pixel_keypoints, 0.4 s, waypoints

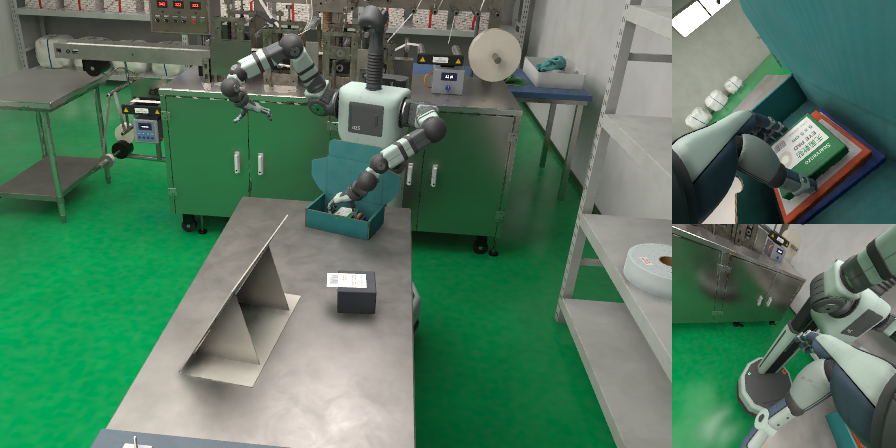R -335 -407 2468, -14 71 69, 90 -20 39, 81, tips 13 -31 89, 18 110 89, 3 111 91, -10 111 88. L 29 -41 2280, 3 77 63, 90 25 -35, 70, tips 13 4 104, 18 -79 107, 3 -77 106, -10 -77 102. Base. Camera 1814, 3 -90 -44

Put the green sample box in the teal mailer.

R417308500t500500500i500500500m500500500r500500500 L506445502516488503498480501t499485502i500501500m501509499r500506500 B500500500
